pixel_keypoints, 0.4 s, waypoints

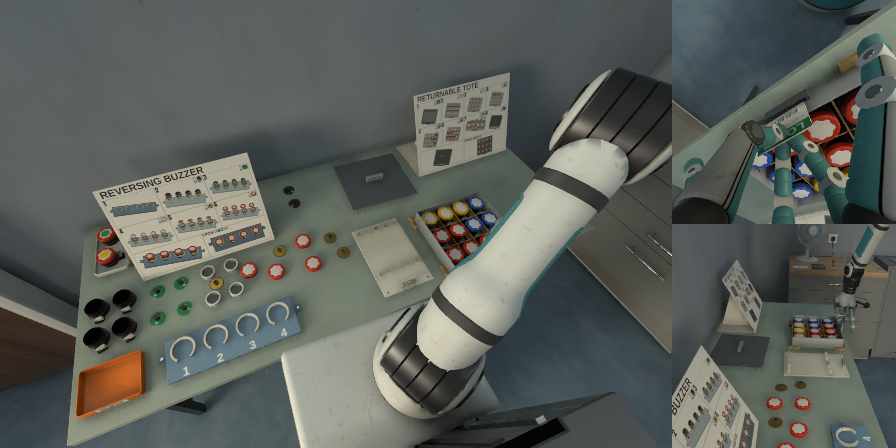R 483 79 921, 7 49 87, -38 -79 48, 2, tips 0 -8 146, 102 -33 138, 6 7 147, -6 7 147, -103 -33 138. Base. Camera 1688, 0 -58 -82

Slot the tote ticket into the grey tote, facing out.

R674512504658542506655537501t500503498i500500500m496497498r504497498l497499497 B500500500
